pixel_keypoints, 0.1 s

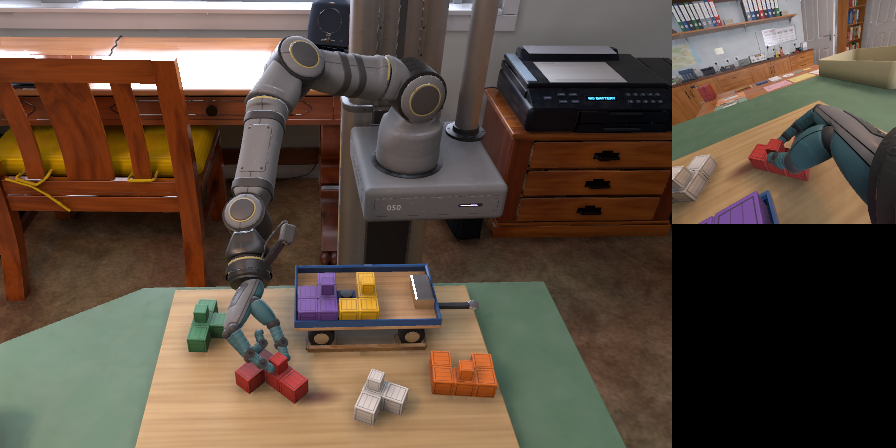R -81 180 791, 61 78 -13, -67 42 -61, 3, tips 13 25 104, 13 50 105, 5 32 59. Camera 1519, 2 -81 -58

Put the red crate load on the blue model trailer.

R385594500443695498433707502t501513495i502488496m500500500
